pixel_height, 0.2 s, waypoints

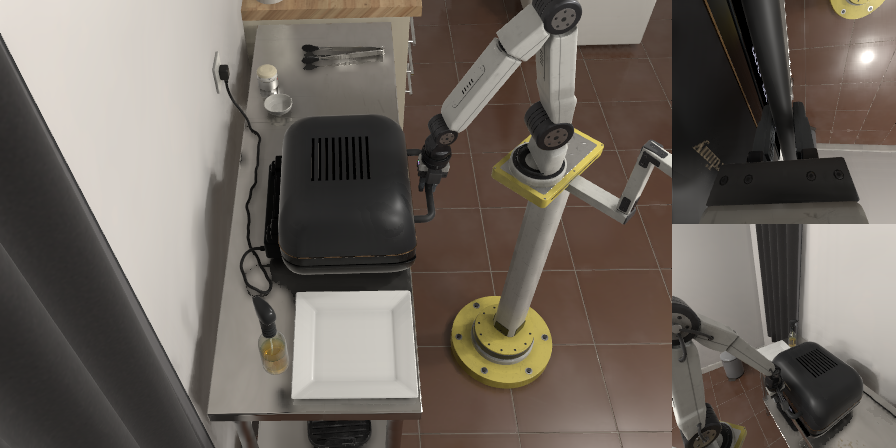R 184 1242 1123, -11 99 1, 99 11 1, 18. Camera 1368, -2 78 63, 100 3 0

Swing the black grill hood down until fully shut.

R426187123499501499483
